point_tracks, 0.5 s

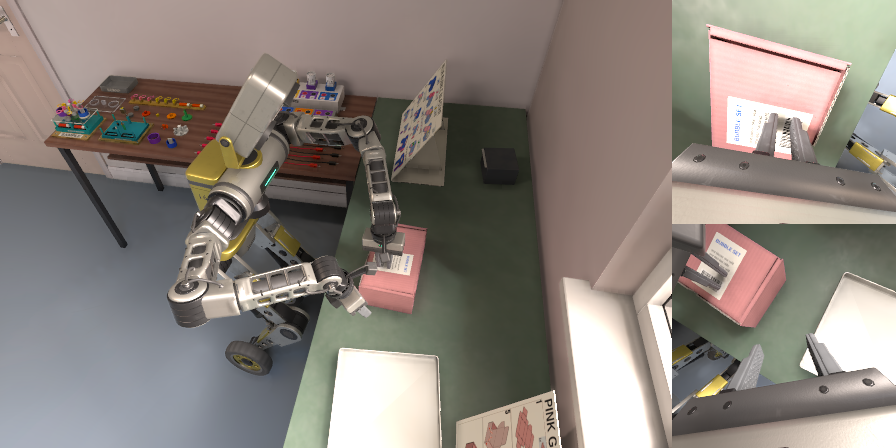R 58 200 1171, 38 45 81, 51 63 -59, 60. L 139 113 1334, 9 67 74, -96 -14 24, 18. Base. Camera 1942, -5 -66 -75
0: (340.3, 285.8, 1.074)
1: (349.3, 290.4, 1.195)
2: (366.3, 313.4, 1.148)
10: (382.6, 235.0, 1.246)
11: (376.6, 261.0, 1.339)
12: (389.6, 263.1, 1.329)
base: (0.000, 0.000, 0.000)

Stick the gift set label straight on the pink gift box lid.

0: (340.4, 285.9, 1.073)
1: (349.5, 291.4, 1.193)
2: (365.9, 314.7, 1.145)
10: (381.2, 233.6, 1.250)
11: (375.1, 259.6, 1.343)
12: (388.1, 261.7, 1.334)
